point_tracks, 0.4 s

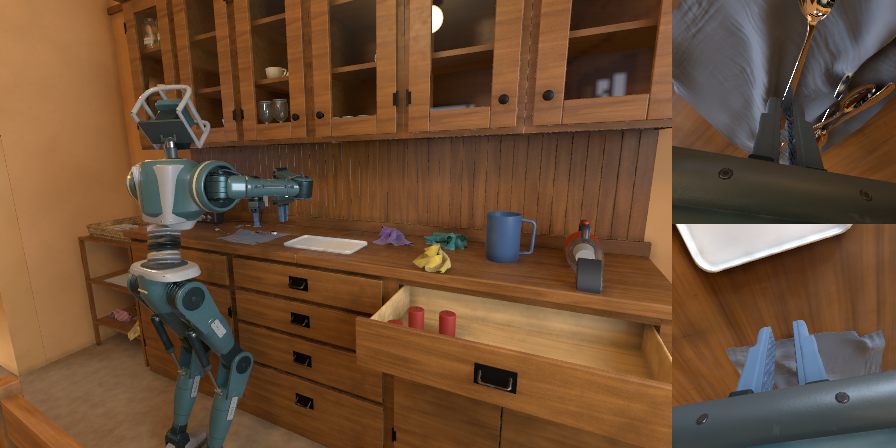R -246 -25 1728, 3 98 20, -53 18 -83, 18. L -392 2 1816, 4 98 20, -4 -20 98, 8. Base. Camera 599, -3 -98 -20
0: (281.4, 192.4, 1.704)
1: (285.4, 217.1, 1.744)
2: (280.2, 218.5, 1.713)
10: (253.9, 199.4, 1.792)
11: (256.4, 222.9, 1.830)
12: (255.5, 224.0, 1.803)
base: (0.000, 0.000, 0.000)

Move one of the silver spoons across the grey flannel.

10: (252.3, 200.6, 1.776)
11: (255.5, 224.3, 1.811)
12: (253.1, 225.3, 1.787)
